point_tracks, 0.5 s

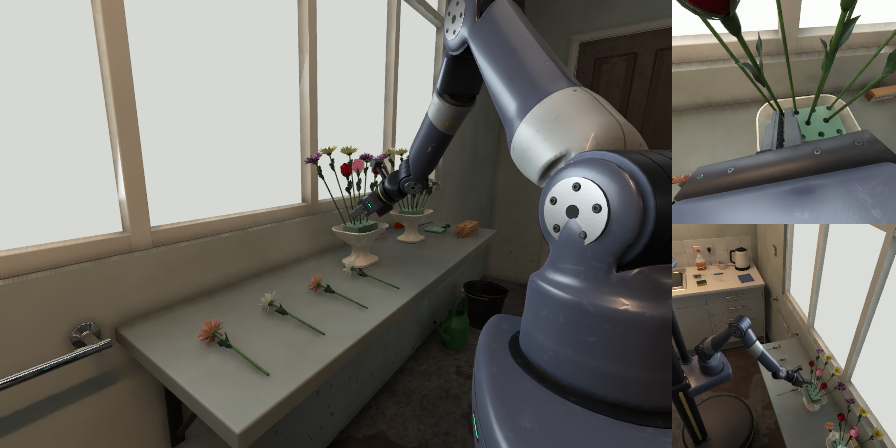R 56 -32 933, -58 38 72, 60 -41 69, 6. Base. Camera 324, 0 -98 -21
0: (382.9, 193.9, 0.846)
1: (351.9, 213.8, 0.924)
2: (356.8, 210.5, 0.942)
base: (0.000, 0.000, 0.000)

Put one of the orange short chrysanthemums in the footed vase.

0: (382.9, 193.9, 0.846)
1: (350.5, 214.8, 0.919)
2: (358.2, 209.5, 0.947)
